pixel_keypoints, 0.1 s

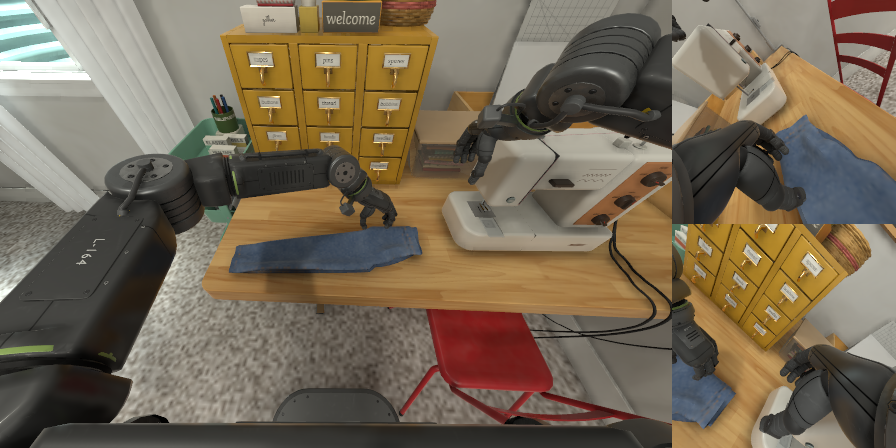R 245 -106 420, 0 66 75, 1 -75 66, 53, tips 13 6 105, 18 72 106, 3 72 105, -11 72 103, -24 74 92. L 102 2 575, 0 66 75, -99 9 -8, 44, tips 13 -11 104, 17 -68 105, 4 -68 105, -11 -68 102, -23 -70 91. Base. Camera 1268, 0 -66 -75

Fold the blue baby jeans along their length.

R663311500637433495621397504t500500500i500500500m500500500r500499500l500500500 L553447500532502501557499499t500499500i500500500m500500500r500500500l500500500 B500500500
